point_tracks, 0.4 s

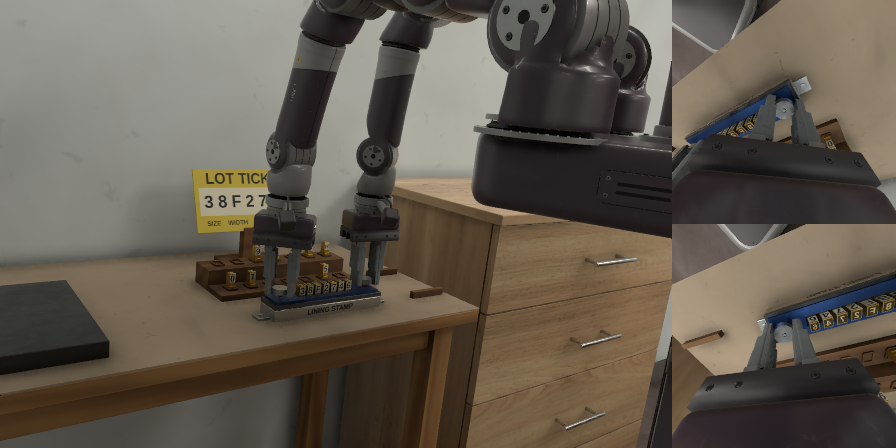R 53 97 1098, -9 97 21, -89 2 -46, 25. L -91 103 997, -9 97 21, -99 -11 7, 25. Base. Camera 1147, 10 -97 -21
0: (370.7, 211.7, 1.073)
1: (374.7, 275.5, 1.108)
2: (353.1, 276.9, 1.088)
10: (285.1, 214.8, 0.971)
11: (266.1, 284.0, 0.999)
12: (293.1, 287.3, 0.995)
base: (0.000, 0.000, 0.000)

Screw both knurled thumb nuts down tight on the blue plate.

0: (370.4, 211.5, 1.073)
1: (373.3, 277.9, 1.093)
2: (354.0, 273.9, 1.106)
10: (285.5, 214.7, 0.972)
11: (274.1, 282.0, 1.012)
12: (285.6, 289.0, 0.983)
